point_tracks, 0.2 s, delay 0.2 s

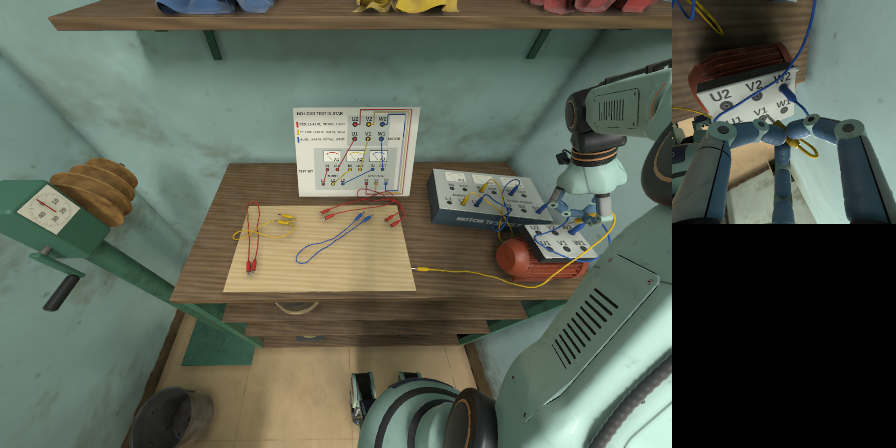R 568 -15 514, 43 76 49, 69 8 -72, 6, tips 0 -6 129, 12 5 134, -13 5 133. Base. Camera 1521, 0 -60 -80
0: (589.3, 171.1, 0.455)
1: (574.3, 216.3, 0.523)
2: (591.0, 217.0, 0.505)
3: (0.000, -0.006, 0.129)
4: (0.012, 0.005, 0.134)
5: (-0.013, 0.005, 0.133)
base: (0.000, 0.000, 0.000)

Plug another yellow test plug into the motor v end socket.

0: (576.4, 180.7, 0.479)
1: (566.7, 222.9, 0.544)
2: (578.9, 223.4, 0.529)
3: (0.000, -0.009, 0.131)
4: (0.003, 0.004, 0.128)
5: (-0.004, 0.004, 0.127)
